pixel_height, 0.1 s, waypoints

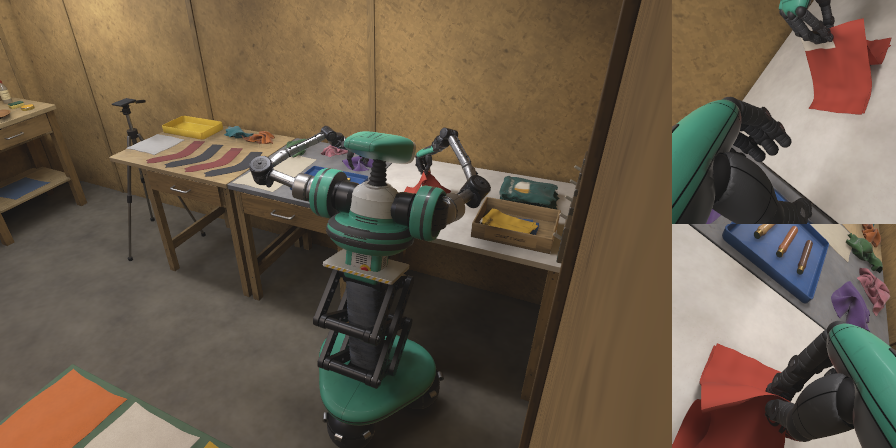R 348 1025 2064, 0 100 1, -86 -1 50, 0, tips 15 34 125, 22 49 125, 6 50 126, -13 48 122, -28 49 109. L 53 964 2050, 15 99 8, -87 17 -46, 52, tips 15 -13 124, 21 -80 125, 4 -81 125, -12 -81 122, -28 -82 109. Base. Camera 1164, -3 53 85, 100 5 0

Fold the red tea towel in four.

R424161198502509499499t504534485i497483492m498491495r500499499l500500500 L358163200500500500499t500500500i500500500r500500500l500501500 B500500500
